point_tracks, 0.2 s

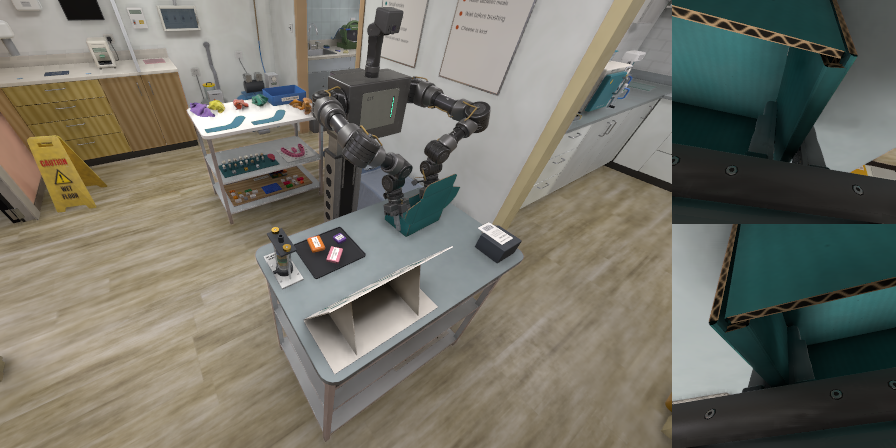R 283 14 1240, 21 92 33, 83 -35 44, 9. L 454 -64 1327, 15 91 38, 83 -32 46, 16. Base. Camera 1659, 4 -75 -66
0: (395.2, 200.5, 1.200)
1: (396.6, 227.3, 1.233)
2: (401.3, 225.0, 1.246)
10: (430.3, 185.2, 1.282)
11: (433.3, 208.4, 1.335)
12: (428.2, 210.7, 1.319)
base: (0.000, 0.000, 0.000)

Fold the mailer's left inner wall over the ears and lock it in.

0: (395.3, 200.9, 1.200)
1: (397.6, 227.4, 1.234)
2: (401.0, 225.8, 1.243)
10: (429.9, 186.1, 1.286)
11: (431.8, 209.5, 1.338)
12: (428.9, 210.8, 1.329)
